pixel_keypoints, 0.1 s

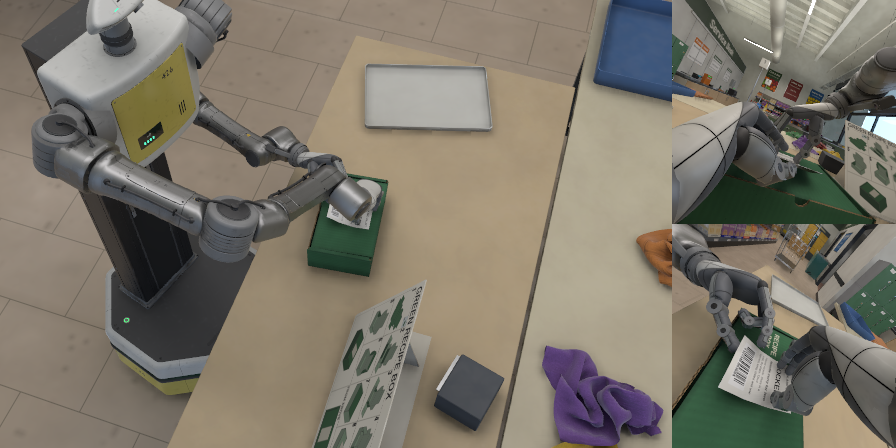R 63 -30 1957, 0 54 84, 41 -76 50, 35, tips 14 25 134, 25 77 136, 7 75 135, -12 77 131. L -2 -76 1968, 31 91 -27, -88 38 28, 11, tips 15 -31 135, 17 -70 136, 7 -47 80, -11 -43 71. Base. Camera 1713, 1 -55 -83

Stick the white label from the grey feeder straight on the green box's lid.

R525444504519495505527474503t501504500i500496499m500508503 L481391500488458501502448499t499508500i500492500m500500500r500500499
